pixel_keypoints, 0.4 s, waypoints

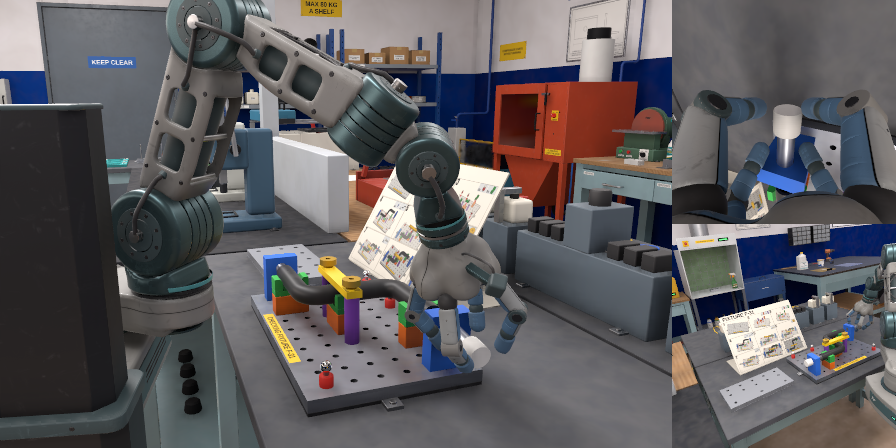R 178 153 731, 29 87 41, -87 7 48, 59, tips 0 -39 158, 39 0 157, 0 39 157, -39 0 157. Base. Camera 401, -1 -98 -22

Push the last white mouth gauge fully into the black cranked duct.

R641591429677694476611677470t500500500i500500500m500501500r500500500 B500500500
